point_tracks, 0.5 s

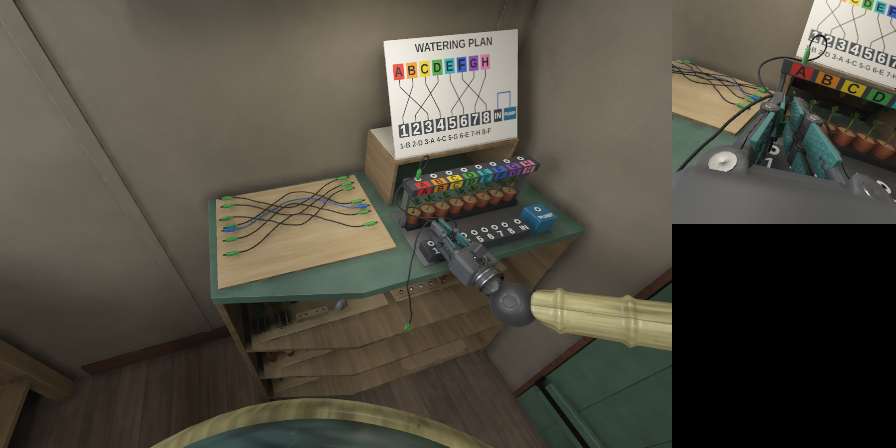R 259 18 759, -43 -63 65, 90 -30 31, 10. Base. Camera 1520, 0 -72 -70
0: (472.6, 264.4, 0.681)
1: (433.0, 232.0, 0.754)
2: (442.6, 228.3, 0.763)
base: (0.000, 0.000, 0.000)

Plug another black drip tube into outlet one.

0: (470.1, 268.2, 0.695)
1: (433.2, 235.4, 0.770)
2: (439.6, 232.9, 0.776)
